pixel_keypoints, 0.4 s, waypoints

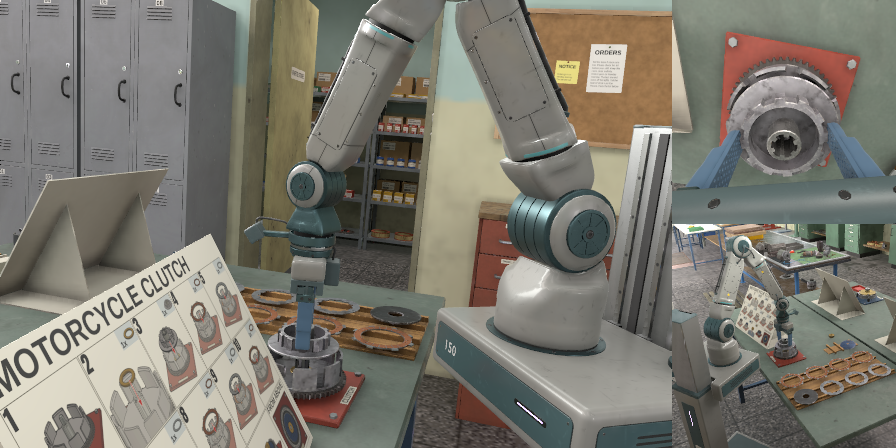R -48 162 878, -9 98 18, 1 -18 98, 79. Base. Camera 415, 8 -98 -17

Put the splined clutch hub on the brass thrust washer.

R474553501466682507470651496 B500500500
